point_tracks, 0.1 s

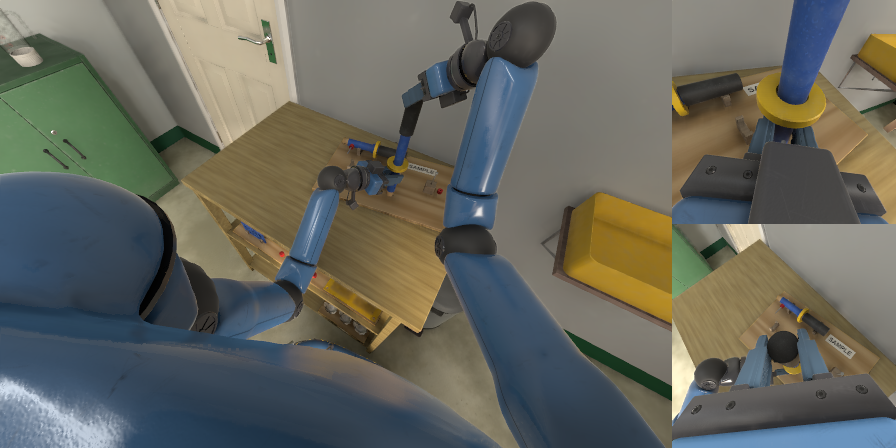R 176 -280 545, -32 -13 94, 89 -37 26, 34. L 178 -147 745, 84 -16 52, 45 74 -49, 25. Base. Camera 1438, 0 -55 -83
0: (458.2, 71.6, 0.432)
1: (405.0, 98.8, 0.538)
2: (424.9, 92.9, 0.552)
10: (362.8, 177.0, 0.683)
11: (398.2, 179.2, 0.734)
12: (389.8, 169.5, 0.756)
base: (0.000, 0.000, 0.000)

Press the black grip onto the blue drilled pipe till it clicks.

0: (455.9, 77.5, 0.440)
1: (406.4, 102.3, 0.548)
2: (421.3, 97.5, 0.558)
10: (362.8, 177.0, 0.683)
11: (397.0, 177.7, 0.737)
12: (390.9, 170.9, 0.753)
